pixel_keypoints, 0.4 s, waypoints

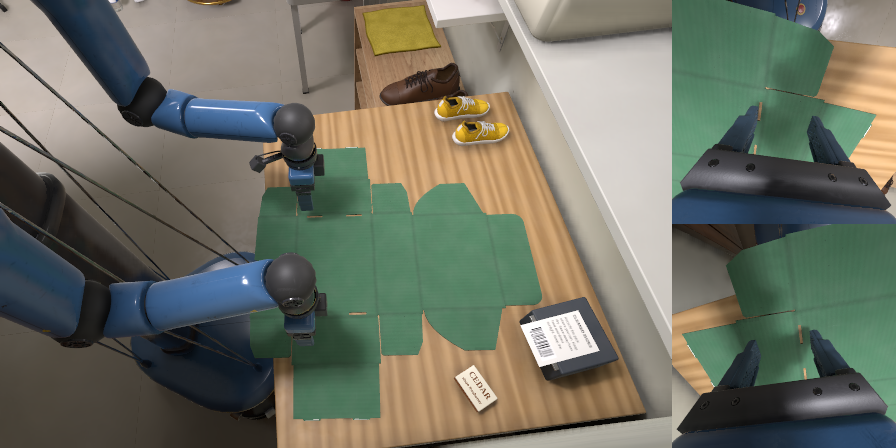R -58 188 828, 4 48 88, -3 -88 48, 70. L -67 -75 971, 4 48 88, -3 -88 48, 70. Base. Camera 868, -4 -48 -88

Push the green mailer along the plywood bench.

R461614500468678500469609500 L463402499469425499469475499 B505499494
